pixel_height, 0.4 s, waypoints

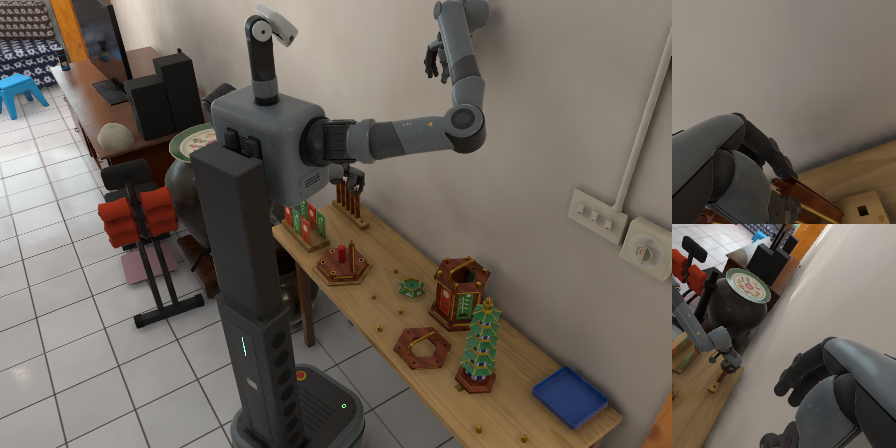R 271 595 1515, 1 100 0, -44 0 90, 38, tips 17 20 123, 26 74 125, 6 74 124, -13 40 67. L 29 1195 1835, 0 100 0, -65 0 -76, 2, tips 15 -32 123, 24 -58 124, 6 -44 72, -13 -41 64. Base. Camera 1345, -3 59 80, 100 4 0

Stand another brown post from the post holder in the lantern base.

R437074750500500500501t500500500i500500500m500499500r500500500 L355190153500500500498t503485496i499514495m500500496r500500496 B500500500
